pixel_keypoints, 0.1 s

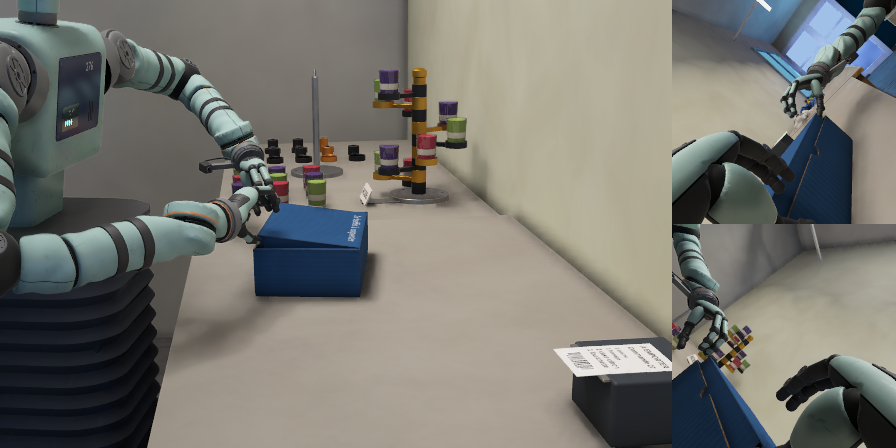R -117 0 1424, 40 46 80, 31 -88 35, 47, tips 14 11 104, 18 71 106, 3 70 105. L -141 -35 1646, 23 94 -27, -32 34 88, 36, tips 13 -15 105, 18 -63 106, 3 -63 105. Base. Camera 464, -2 -97 -25

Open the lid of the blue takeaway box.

R391445500420529499436470500t500497501i500500500 L404385487416481490427463489t500500500i500500500m500500500 B500500500
